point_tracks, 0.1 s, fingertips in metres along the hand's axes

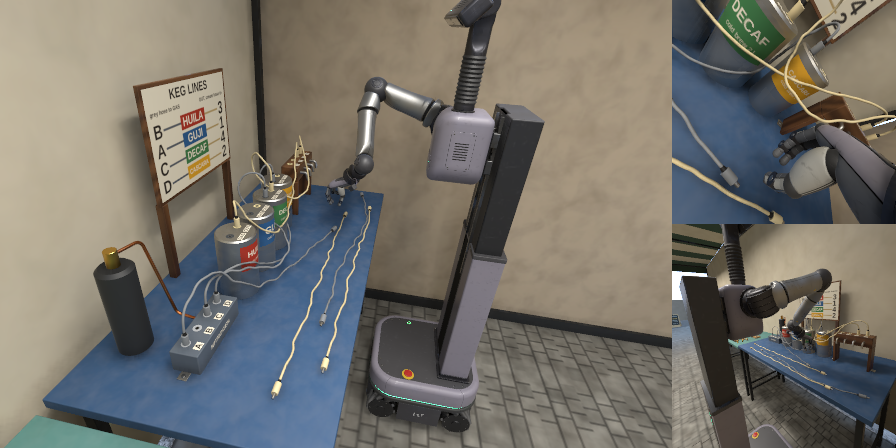R -2 -83 1397, -4 83 56, -90 -28 34, 19, tips 13 24 105, 20 55 105, 5 55 106, -8 34 56. Base. Camera 726, 5 -87 -48
0: (335.7, 173.0, 1.330)
1: (338.9, 202.6, 1.391)
2: (329.8, 200.0, 1.404)
3 thumb: (0.013, 0.024, 0.105)
4 index: (0.020, 0.055, 0.105)
5 middle: (0.005, 0.055, 0.106)
6 ring: (-0.008, 0.034, 0.056)
base: (0.000, 0.000, 0.000)

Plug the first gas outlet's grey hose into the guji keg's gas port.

0: (335.0, 184.7, 1.352)
1: (338.2, 213.5, 1.413)
2: (329.3, 210.8, 1.426)
